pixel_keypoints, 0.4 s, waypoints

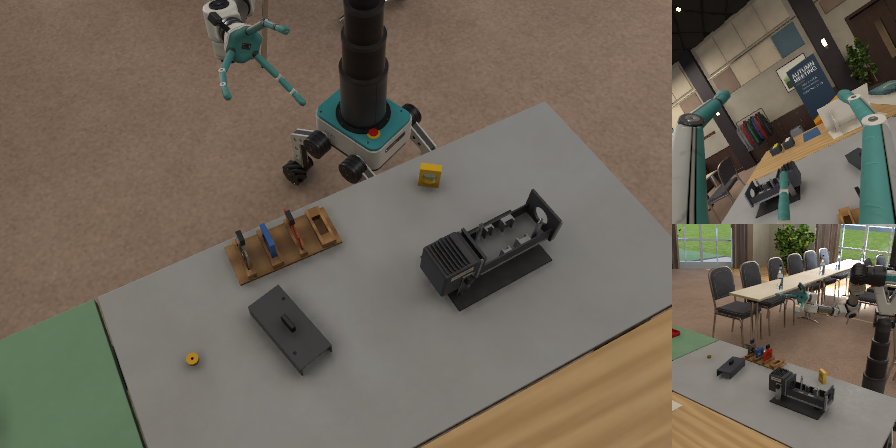R -127 -292 1237, 46 61 -65, -31 79 52, 175, tips 0 -96 200, 83 48 200, -83 48 200. Base. Camera 1291, -3 -52 -85

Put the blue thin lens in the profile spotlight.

R387249470365225445425340468i500500500m500500500 B500500500
